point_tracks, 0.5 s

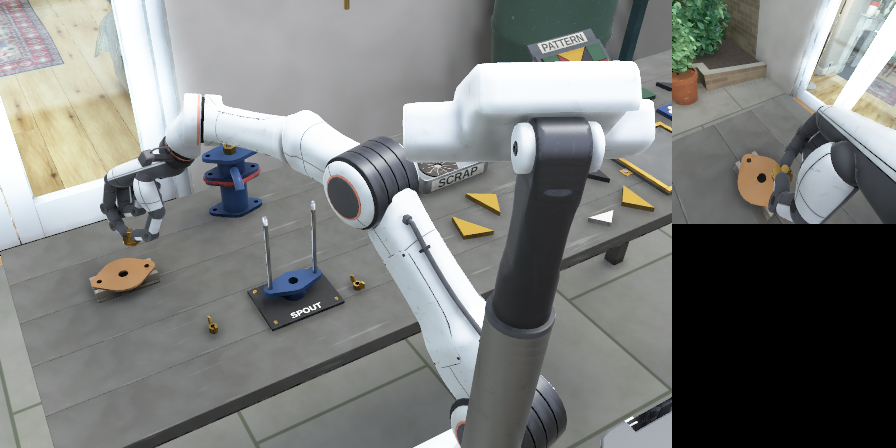R -388 27 1336, -14 93 34, -85 -29 44, 2, tips 24 48 154, 26 78 157, 9 64 89, -14 61 79, -31 59 72. Base. Camera 944, 0 -78 -62
0: (132.1, 176.8, 1.296)
1: (133.3, 239.0, 1.332)
2: (125.0, 235.6, 1.341)
3: (0.024, 0.048, 0.154)
4: (0.026, 0.078, 0.157)
5: (0.009, 0.064, 0.089)
6: (-0.014, 0.061, 0.079)
7: (-0.031, 0.059, 0.072)
base: (0.000, 0.000, 0.000)

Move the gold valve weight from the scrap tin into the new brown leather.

0: (125.3, 188.6, 1.304)
1: (126.5, 250.2, 1.340)
2: (118.5, 246.9, 1.349)
3: (0.025, 0.054, 0.152)
4: (0.027, 0.072, 0.154)
6: (-0.014, 0.062, 0.079)
